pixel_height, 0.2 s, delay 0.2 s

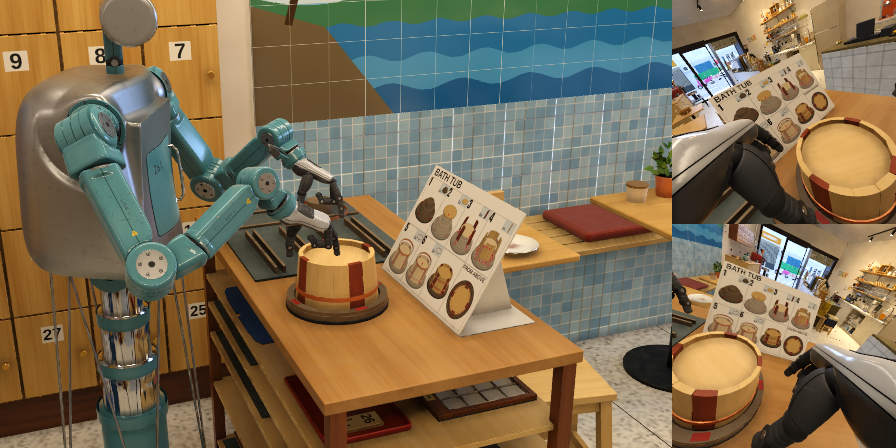R -56 677 1746, 1 94 33, 100 -1 2, 59, tips 15 -4 124, 15 97 126, 6 44 74. L -45 676 1998, 2 94 -35, -100 1 -3, 59, tips 15 4 124, 15 -97 125, 6 -44 74. Base. Camera 864, 0 33 94, 100 1 0

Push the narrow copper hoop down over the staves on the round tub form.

R313249188500500500499t500500500i500500500m500500501 L320212188500500500501t500500500i500500500m500500500 B481574597
